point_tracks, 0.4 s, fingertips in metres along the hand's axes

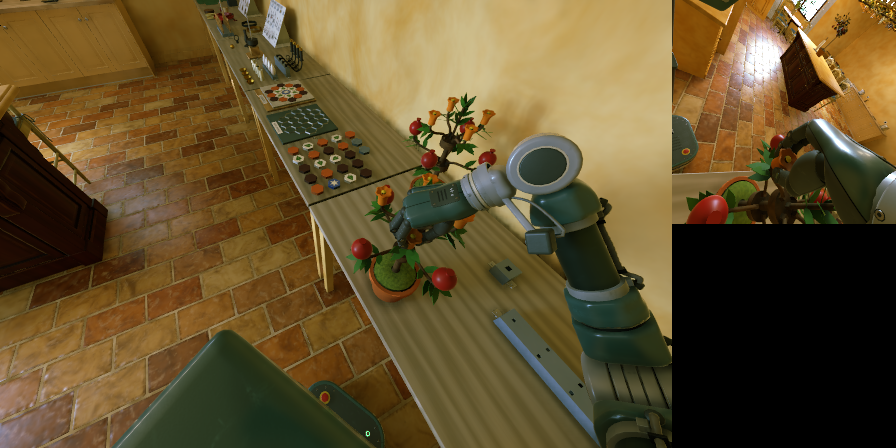R 144 31 462, -4 53 85, -100 -8 -1, 10, tips 15 33 124, 24 59 125, 6 58 125, -10 43 56, -22 42 51. Base. Camera 1595, 0 -61 -79
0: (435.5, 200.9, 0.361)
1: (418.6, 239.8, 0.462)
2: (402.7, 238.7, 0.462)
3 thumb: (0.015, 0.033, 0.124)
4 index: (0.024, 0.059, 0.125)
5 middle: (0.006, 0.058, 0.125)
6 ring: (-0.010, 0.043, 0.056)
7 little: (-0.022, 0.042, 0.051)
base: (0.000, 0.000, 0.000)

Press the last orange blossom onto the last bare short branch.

0: (436.3, 199.2, 0.360)
1: (416.6, 238.6, 0.462)
2: (406.1, 237.9, 0.461)
3 thumb: (0.016, 0.048, 0.119)
4 index: (0.022, 0.050, 0.122)
5 middle: (0.006, 0.050, 0.121)
7 little: (-0.021, 0.041, 0.051)
